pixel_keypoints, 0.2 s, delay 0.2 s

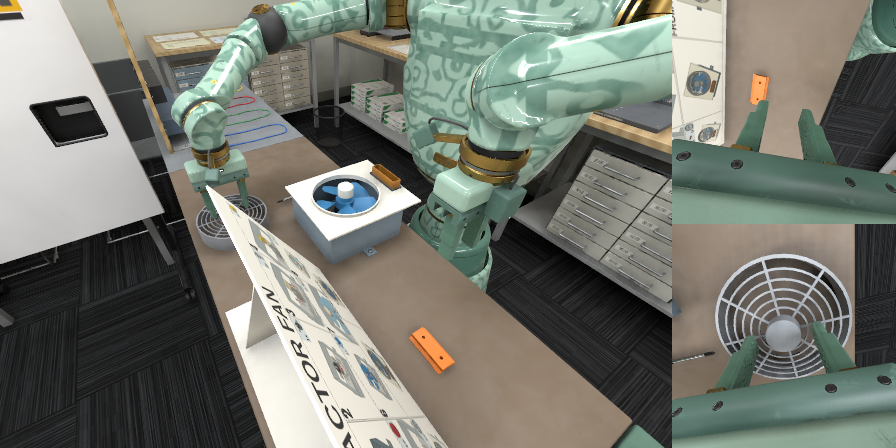R -240 -39 693, 2 74 67, -87 35 -36, 62. L 172 27 429, 1 74 67, 86 -34 37, 36. Base. Camera 491, -1 -74 -67

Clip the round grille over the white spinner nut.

R379409510412469508376487508 L648417499 B500500500
